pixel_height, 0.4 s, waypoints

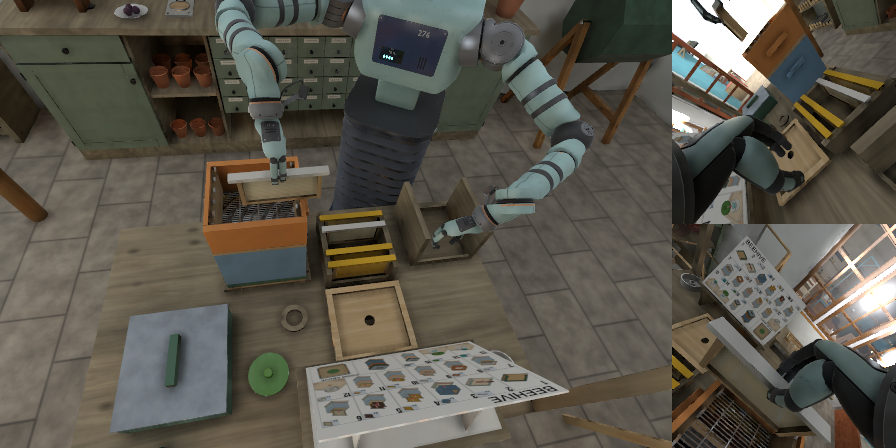R -78 520 482, 0 100 0, 17 0 -99, 15, tips 12 26 104, 18 53 105, 3 54 105. L 348 720 454, 0 100 0, 98 0 17, 31, tips 12 -18 104, 18 -61 105, 4 -61 105. Base. Camera 985, 7 82 57, 100 -8 0

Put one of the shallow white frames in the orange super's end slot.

R250183450499500501485t501514495i499492497m500496499 L444241265500500500501t500501500i500500500m500500500 B500500500
